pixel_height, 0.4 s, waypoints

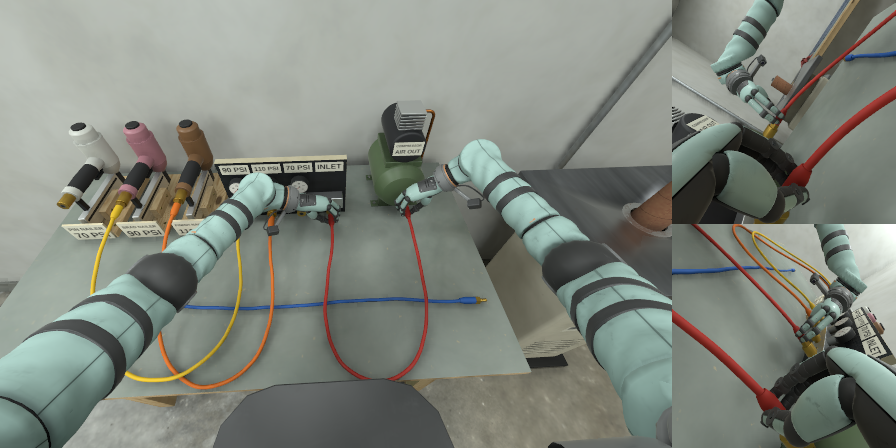R 190 547 483, -9 99 14, -99 -8 -6, 9, tips 15 31 103, 20 53 106, 5 53 105. L -14 569 473, 40 90 18, -91 42 -4, 9, tips 16 -29 104, 21 -51 105, 6 -51 107. Base. Head -3 49. Camera 642, 0 78 62, 100 0 0

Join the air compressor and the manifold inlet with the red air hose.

R408211094500501500491t505541471i495473486m499476486 L329219073500499500492t505457469i496524488m497526483 B500500500 E501500
